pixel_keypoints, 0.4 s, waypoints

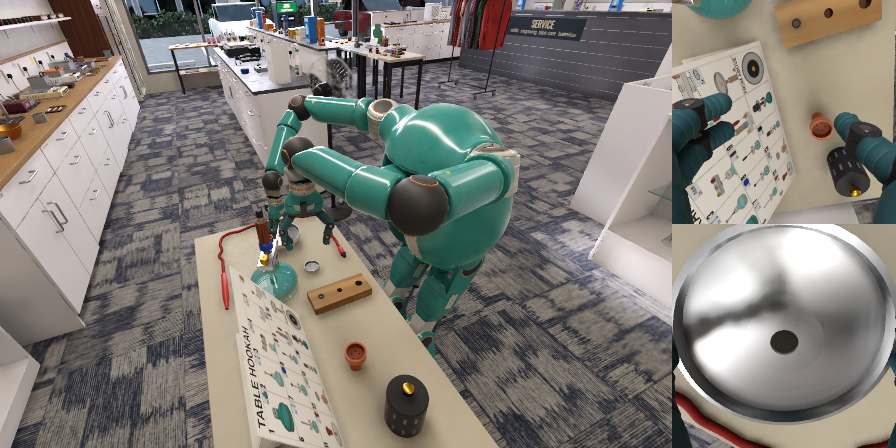R -221 38 1282, 3 81 58, -31 56 -77, 126, tips 0 -83 140, 12 83 141, -12 83 141. L -71 43 815, 3 82 57, 100 -8 5, 74, tips 0 46 146, 12 -45 146, -12 -45 147. Base. Camera 818, -4 -81 -58

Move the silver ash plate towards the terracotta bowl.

R461479459471502463458536458t500526509i500479508m500479508 L467463502491521502451526501t500500500i500500500m500500500 B499500500
